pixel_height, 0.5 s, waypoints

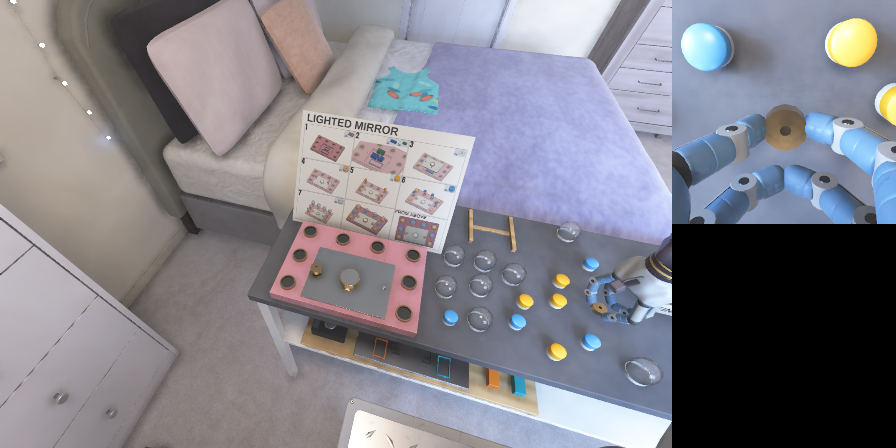R 593 626 293, 0 100 0, -26 0 97, 20, tips 18 -17 146, 18 20 146, -18 6 142, -18 -6 142. Base. Camera 672, 0 76 64, 100 0 0

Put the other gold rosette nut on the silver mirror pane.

R560290092499431500485t500517493i500476490m500490495r500510495 B500500500
